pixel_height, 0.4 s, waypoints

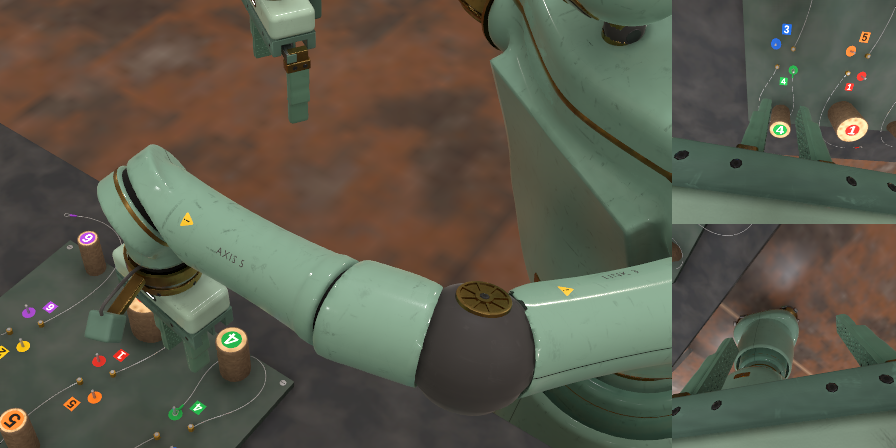R -59 673 835, 0 100 0, -36 0 93, 110. L -145 778 548, 1 100 1, -72 0 70, 28. Camera 898, 0 74 68, 100 0 0

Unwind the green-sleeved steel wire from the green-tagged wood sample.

L182378058500488501500
